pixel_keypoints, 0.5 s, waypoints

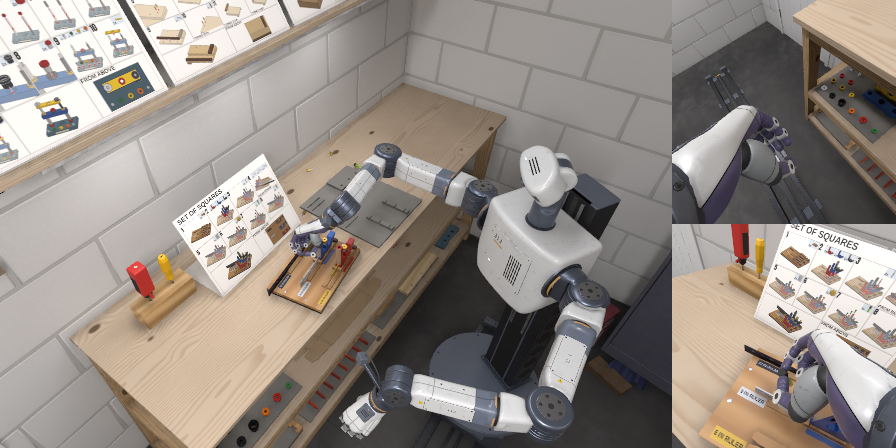R -104 102 1501, -15 92 36, -93 -26 26, 1, tips 17 35 106, 20 57 108, 7 45 63, -10 43 56, -22 42 51. L 48 495 1247, -4 36 93, 75 -60 26, 18, tips 15 -31 124, 21 -64 125, 4 -63 125, -12 -64 122, -27 -66 110. Base. Camera 1253, -1 -72 -70

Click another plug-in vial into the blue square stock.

R499472536479518515477515516t501506497i500494496m500500500r500501499l500500500 L521779500523769501511787499t500500500i500499500l500500500
